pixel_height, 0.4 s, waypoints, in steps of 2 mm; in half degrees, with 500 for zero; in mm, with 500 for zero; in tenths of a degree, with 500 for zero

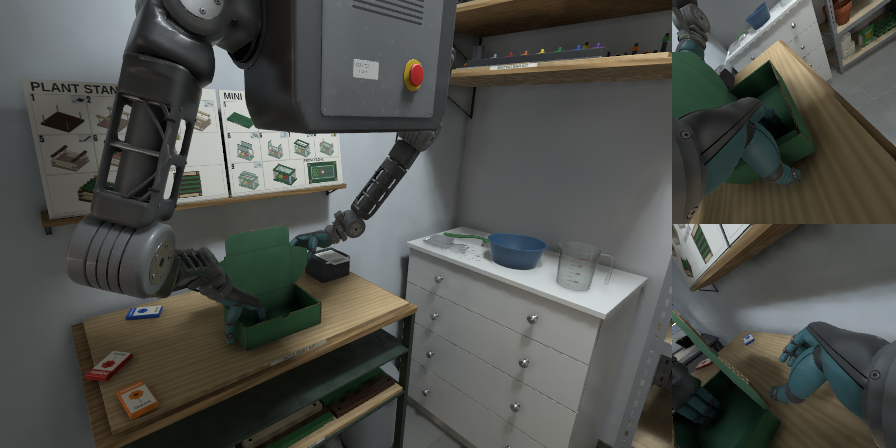R -120 440 1064, -44 57 -69, -85 0 53, 41, tips 15 18 124, 21 74 125, 4 75 125, -12 76 122. L -213 536 815, -3 100 -3, -76 -5 -65, 62, tips 15 -8 124, 21 -86 125, 4 -85 125, -12 -86 122. Base. Camera 1446, 1 29 96, 100 -2 0

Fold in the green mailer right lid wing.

R295262503500500500499t500500500i500500500m500499500 L244337451497500502501t501501500i500502500m499495502r500500500 B500500500
